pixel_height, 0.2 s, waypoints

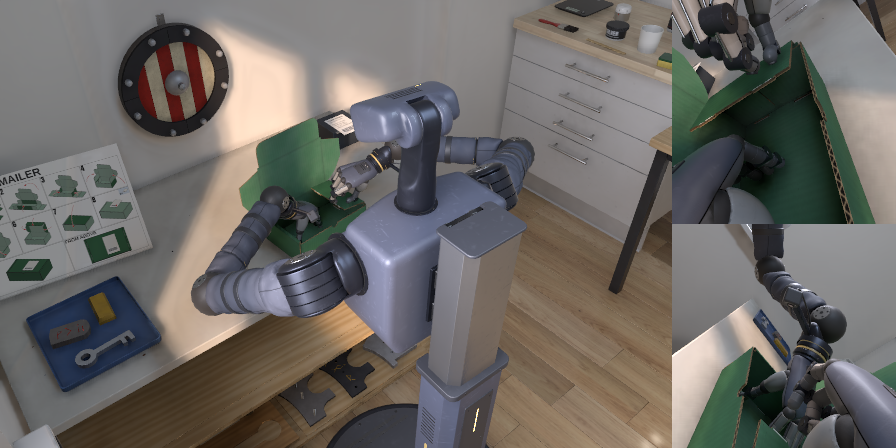R -24 1041 1352, -52 85 -5, -66 -44 -61, 25, tips 16 19 106, 16 75 107, 6 44 74, -10 40 66, -21 39 60. L -116 1127 1323, 1 100 3, -52 3 -85, 96, tips 15 9 124, 21 -102 125, 4 -103 125, -12 -104 122, -28 -103 103. Base. Camera 1143, -2 64 77, 100 3 0

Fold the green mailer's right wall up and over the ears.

R338203097499500500501t502499500i500500500r500499500l500499500 L304229032500505506499t502502500i500497499m499492500r500498500l500499500 B500500500
